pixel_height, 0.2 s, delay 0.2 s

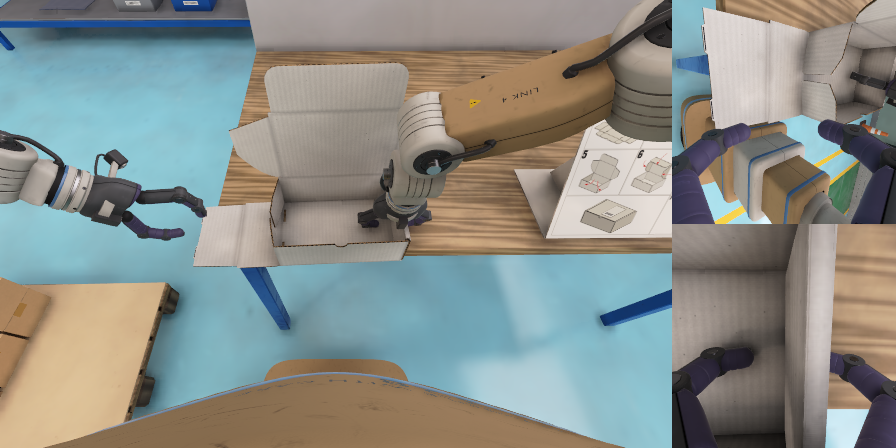R 116 534 338, 3 96 26, 100 -4 1, 49, tips 0 -33 130, 0 33 132. L -249 433 276, 63 76 15, 75 -65 12, 58, tips 0 38 137, 0 -37 137. Base. Head 0 57. Camera 538, 0 84 54, 100 0 0

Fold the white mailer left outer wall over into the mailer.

R390226000500500498503t500496503i500500500 L190257020520517494501t500500501i500500500 B500500500
